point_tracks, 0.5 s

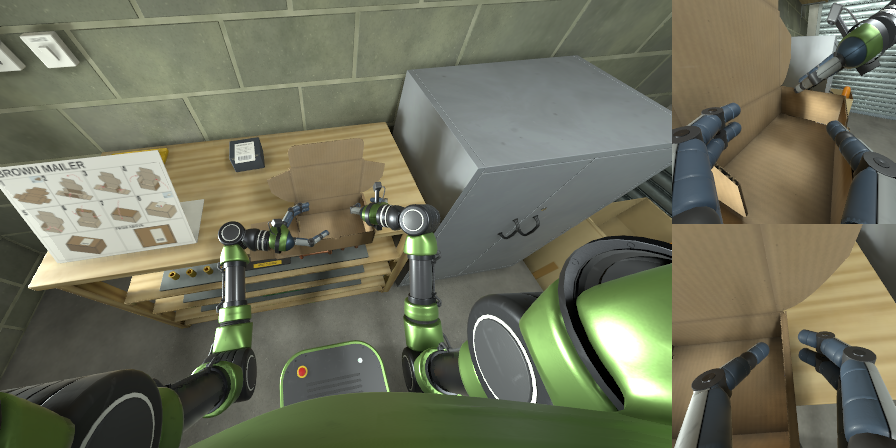R 97 -62 759, -13 -28 95, 98 -15 9, 32, tips 0 -25 146, 12 24 147, -12 24 147. L -68 -11 731, 82 -45 36, 57 73 -39, 95, tips 0 57 146, 12 -55 147, -12 -56 147. Base. Head -10 57. Camera 694, 0 -55 -84
0: (376.3, 212.5, 0.644)
1: (357.4, 204.9, 0.756)
2: (373.0, 202.6, 0.761)
3: (0.000, -0.025, 0.146)
4: (0.012, 0.024, 0.147)
5: (-0.012, 0.024, 0.147)
10: (278.2, 237.5, 0.689)
11: (323.3, 233.1, 0.709)
12: (303.7, 206.4, 0.754)
13: (0.000, 0.057, 0.146)
14: (0.012, -0.055, 0.147)
15: (-0.012, -0.056, 0.147)
base: (0.000, 0.000, 0.000)
head: (-0.171, 0.989)

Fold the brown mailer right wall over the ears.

0: (365.5, 225.4, 0.654)
1: (347.5, 204.2, 0.747)
2: (363.4, 202.0, 0.752)
4: (0.012, 0.024, 0.146)
10: (279.0, 238.8, 0.697)
11: (323.5, 233.9, 0.716)
12: (304.0, 207.3, 0.759)
13: (0.000, 0.056, 0.146)
14: (0.012, -0.056, 0.146)
